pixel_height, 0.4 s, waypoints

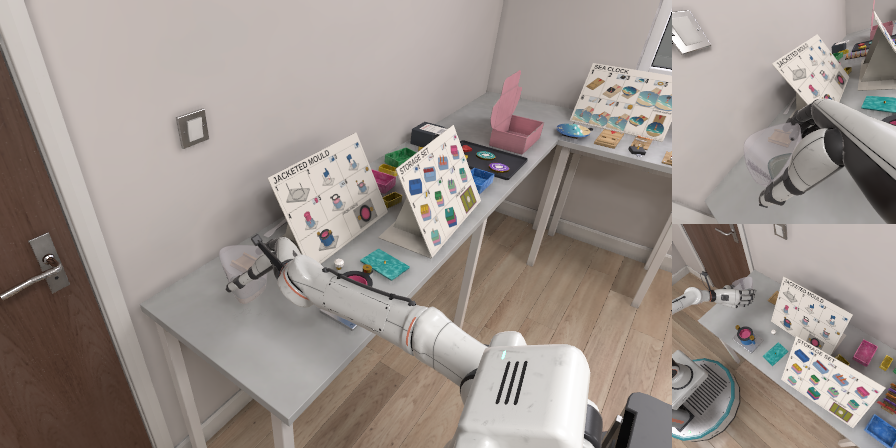R -210 733 890, -75 60 30, 38 1 93, 115, tips 21 -5 178, 29 137 179, 6 125 178, -17 129 173, -39 131 153. Base. Camera 879, 0 56 83, 100 -1 0

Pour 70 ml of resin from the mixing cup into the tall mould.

R275248207495492489485t500522503i500492502m500491499r500500500l500500500 B500500500
